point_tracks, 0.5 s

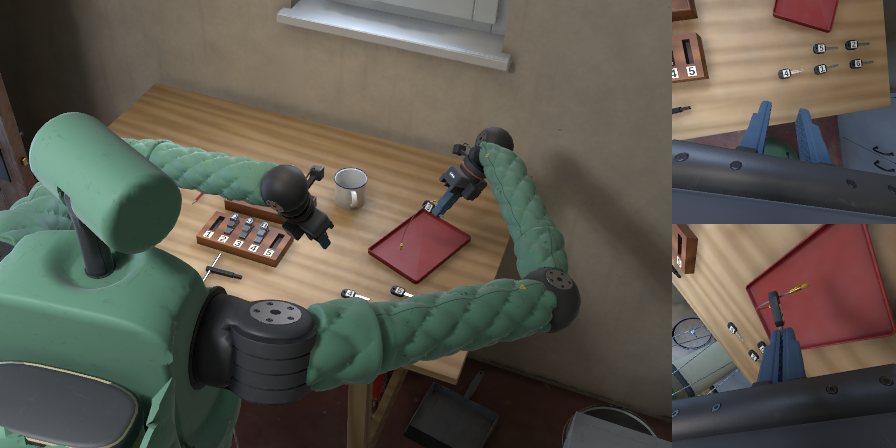R 248 -31 1910, -55 71 44, 70 10 71, 1. L -37 30 1653, 28 47 84, 73 46 -50, 29. Camera 1378, 1 -74 -67
0: (469.1, 173.4, 1.857)
1: (435.3, 209.6, 1.902)
2: (440.7, 210.6, 1.917)
10: (298.9, 209.8, 1.552)
11: (325.8, 242.9, 1.641)
12: (308.9, 231.8, 1.665)

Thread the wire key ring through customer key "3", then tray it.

0: (464.2, 191.9, 1.894)
1: (431.5, 227.3, 1.939)
2: (436.5, 228.2, 1.953)
10: (299.0, 209.7, 1.553)
11: (325.9, 242.9, 1.641)
12: (309.0, 231.8, 1.666)
